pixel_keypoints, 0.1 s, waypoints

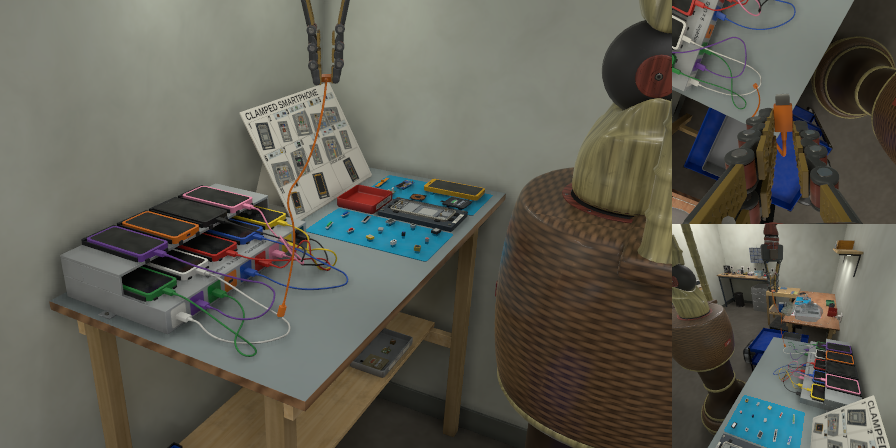R -15 -240 1027, 0 91 40, 100 0 0, 15. Base. Camera 662, 1 -91 -40

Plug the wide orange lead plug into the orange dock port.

R489150500482269500495269500 B500500500
